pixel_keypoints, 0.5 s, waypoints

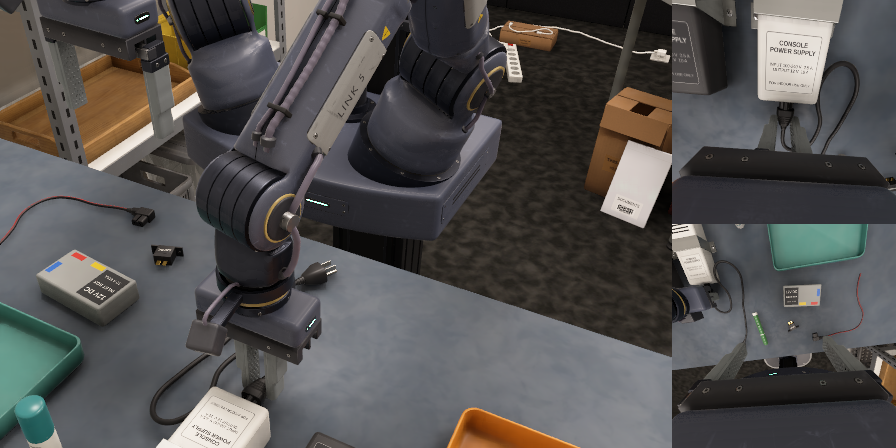R -223 -117 708, -1 80 61, -86 -31 40, 110. L -74 159 707, -2 80 60, -89 -28 35, 18. Camera 584, 1 -80 -61

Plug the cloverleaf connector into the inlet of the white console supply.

R257155500 L417607495416732491432743500
